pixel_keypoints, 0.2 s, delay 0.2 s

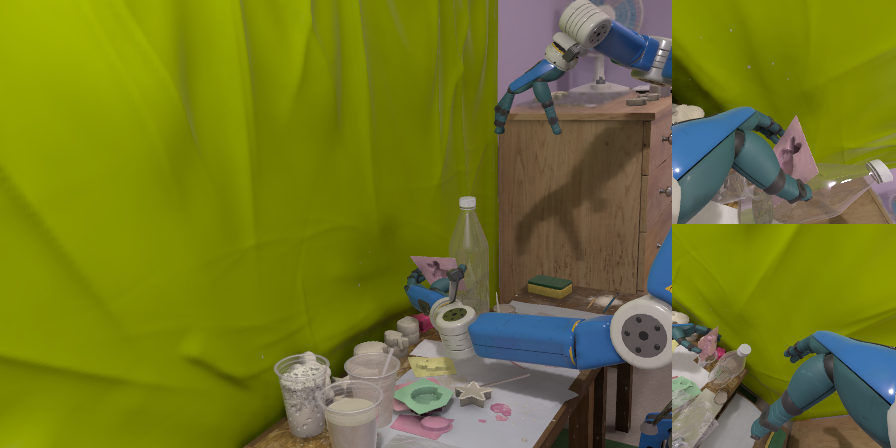R 384 -192 1386, 7 97 25, -82 -9 57, 96, tips 15 -12 123, 21 106 124, 4 106 125. L 207 96 1377, 44 -46 77, 81 -15 -56, 78, tips 15 0 125, 21 -93 126, 4 -92 125. Camera 593, -7 -97 -25

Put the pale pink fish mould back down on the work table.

R689265500718357500662356500 L578612494620567499583572493t500496501i500502500m500501500
